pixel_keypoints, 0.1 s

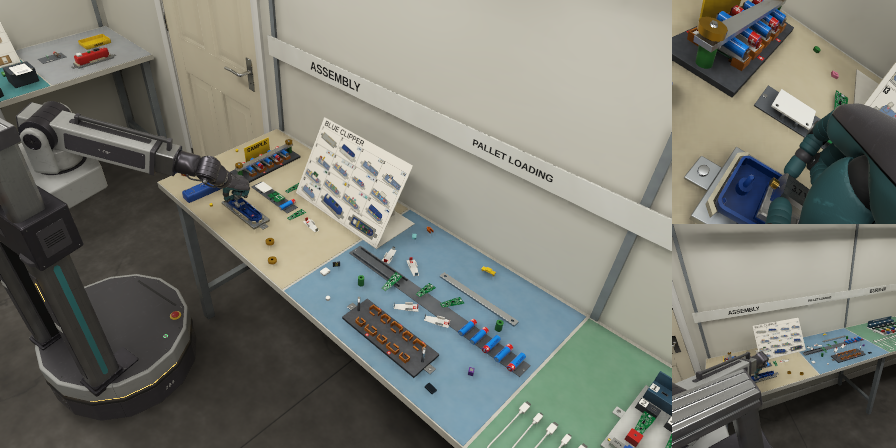R -360 -93 1986, -11 69 71, 75 -41 51, 2, tips 17 31 104, 18 65 105, 7 32 70, -8 29 64, -17 31 57. Base. Camera 2065, -1 -76 -65

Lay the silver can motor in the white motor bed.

R398425500399462503402461500t501508495i501492496m500500501r500500499l500500501 B500500500
